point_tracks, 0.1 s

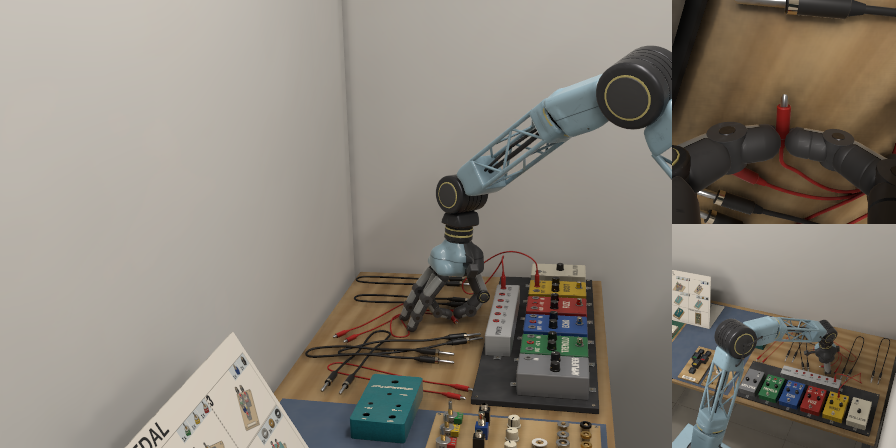R 253 201 1857, -4 96 27, -98 1 -18, 3, tips 0 -15 158, 30 97 176, 0 11 160, -30 98 176. Base. Camera 722, -5 -96 -27
0: (455.3, 263.3, 1.824)
1: (456.1, 315.5, 1.859)
2: (446.1, 315.8, 1.855)
3: (0.000, -0.015, 0.158)
4: (0.030, 0.097, 0.176)
5: (0.000, 0.011, 0.160)
6: (-0.030, 0.098, 0.176)
base: (0.000, 0.000, 0.000)

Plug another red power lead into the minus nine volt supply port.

0: (455.6, 265.9, 1.825)
1: (455.8, 318.0, 1.860)
2: (447.0, 318.3, 1.856)
3: (0.000, -0.014, 0.158)
4: (0.030, 0.098, 0.175)
5: (0.000, 0.010, 0.160)
6: (-0.030, 0.098, 0.175)
